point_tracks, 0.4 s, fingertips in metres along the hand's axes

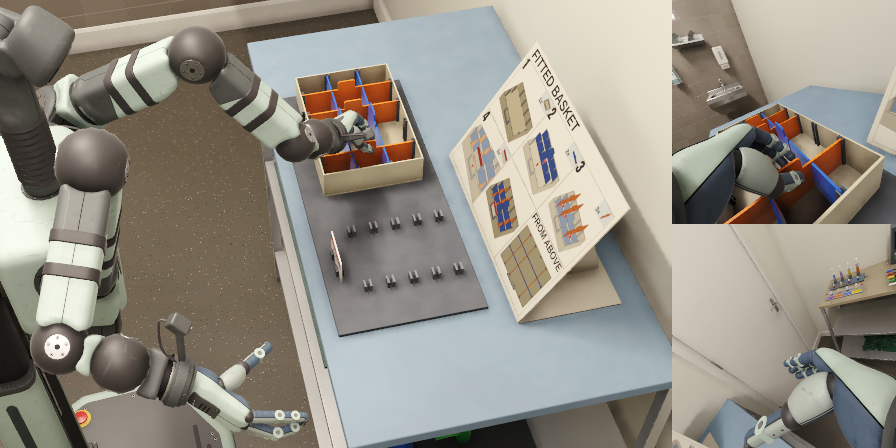R -67 199 1239, 81 -24 53, 45 84 -30, 81, tips 13 -10 103, 18 89 104, 3 90 105, -11 90 102. L 63 -156 1918, 57 43 70, 8 82 -57, 14, tips 13 -25 105, 18 -52 105, 4 -52 105, -11 -48 103. Base. Camera 1432, -2 -65 -76
0: (196.1, 416.2, 1.176)
1: (264.3, 347.3, 1.254)
2: (299.1, 419.4, 1.225)
3 thumb: (0.013, -0.010, 0.103)
4 index: (0.018, 0.089, 0.104)
5 middle: (0.003, 0.090, 0.105)
6 ring: (-0.011, 0.090, 0.102)
10: (332.3, 109.8, 1.834)
11: (368.6, 148.8, 1.908)
12: (366.9, 135.0, 1.928)
13 thumb: (0.013, -0.025, 0.105)
14 index: (0.018, -0.052, 0.105)
15 middle: (0.004, -0.052, 0.105)
16 ring: (-0.011, -0.048, 0.103)
base: (0.000, 0.000, 0.000)

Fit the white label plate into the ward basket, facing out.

0: (196.3, 416.2, 1.176)
1: (264.4, 347.3, 1.254)
2: (299.2, 419.4, 1.225)
10: (332.2, 104.5, 1.825)
11: (368.7, 144.9, 1.898)
12: (366.8, 129.1, 1.920)
13 thumb: (0.013, -0.023, 0.105)
14 index: (0.018, -0.055, 0.106)
15 middle: (0.004, -0.055, 0.106)
16 ring: (-0.011, -0.056, 0.102)
